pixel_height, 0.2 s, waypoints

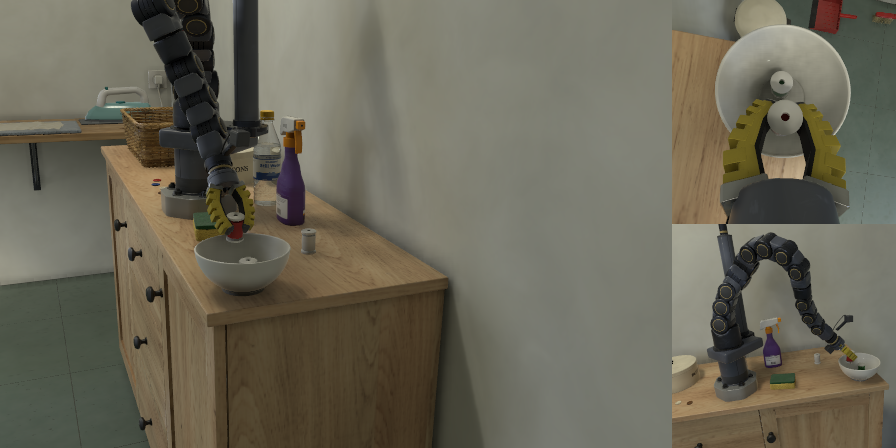R -152 312 1019, 33 74 -58, -87 0 -49, 16. Camera 412, 1 29 96, 100 -3 0

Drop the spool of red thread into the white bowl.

R234241070500500500491
